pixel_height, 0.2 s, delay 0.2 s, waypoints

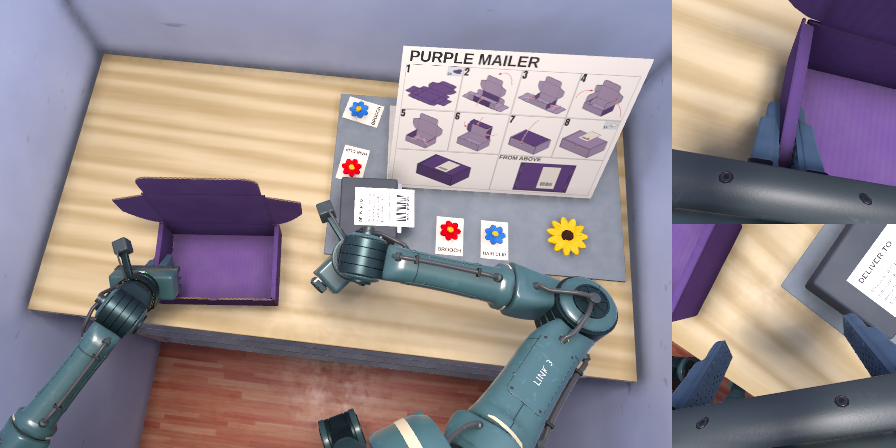R 3 899 226, -14 96 23, 72 -5 69, 104. L -341 988 247, 0 80 60, 100 1 -2, 9. Base. Camera 1026, 0 95 31, 100 1 0

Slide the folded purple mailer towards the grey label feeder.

R412252133479475482500 L175251034500510500527 B500500500
